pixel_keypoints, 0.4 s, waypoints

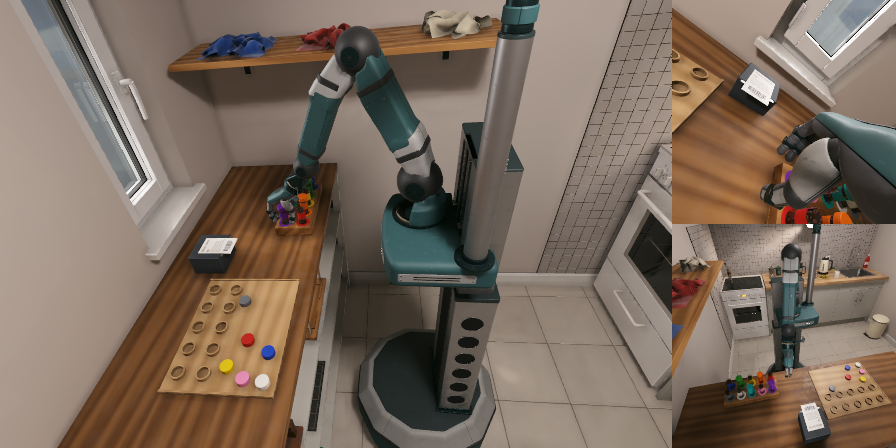R -173 -16 1219, 10 77 63, -92 -17 36, 45, tips 15 17 125, 21 76 126, 4 77 126. Base. Camera 870, -10 -78 -62

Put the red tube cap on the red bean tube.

R424500409442546421424547408t500500500i500501500m500500500 B500500500
